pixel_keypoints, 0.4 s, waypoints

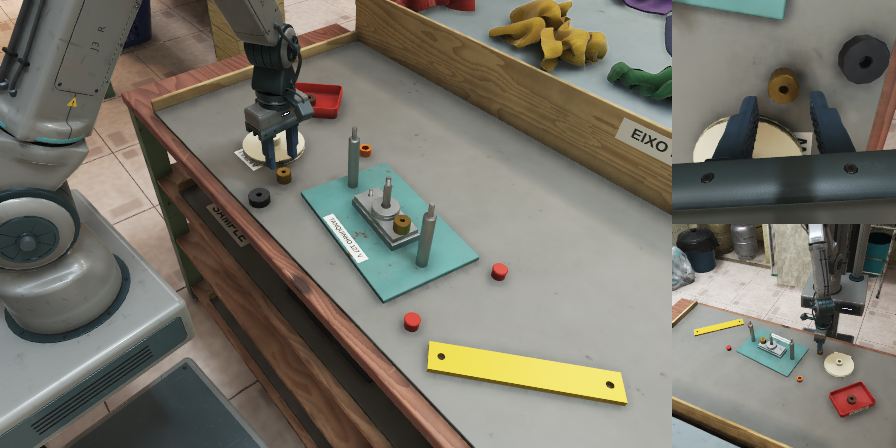R -104 -129 975, 0 71 71, -74 48 -48, 41. Base. Camera 661, 0 -71 -70

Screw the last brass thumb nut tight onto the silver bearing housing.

R442338522 B500500500
